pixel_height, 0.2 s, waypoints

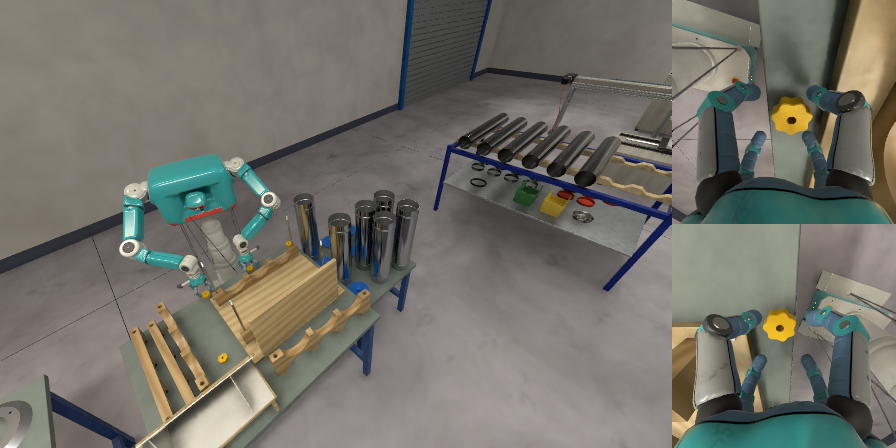R -806 1257 976, 0 100 0, 3 0 100, 66, tips 0 -40 123, 39 0 123, 0 39 123, -40 0 123. L -596 1290 1166, -1 100 0, 100 1 -4, 68, tips 0 40 123, 41 0 123, 0 -41 123, -41 0 124. Base. Camera 1464, -3 64 77, 100 4 0

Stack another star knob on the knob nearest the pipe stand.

R202289207500500500501t500500500i500500500m500500500r500500500 L248266174500500500480t500488500i488500500m500512500r512500500 B500500500
